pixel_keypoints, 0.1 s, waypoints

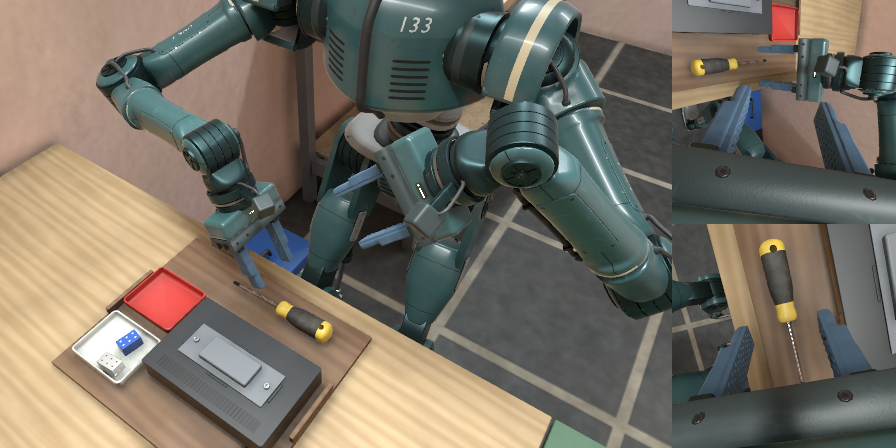R -100 66 840, 33 81 48, -58 58 -58, 56. L 26 -11 638, -68 29 67, -45 -89 -8, 56. Base. Camera 773, 0 -69 -72

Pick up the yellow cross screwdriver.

R410481500457551505427599506 L593447502498443504528525518 B501499500
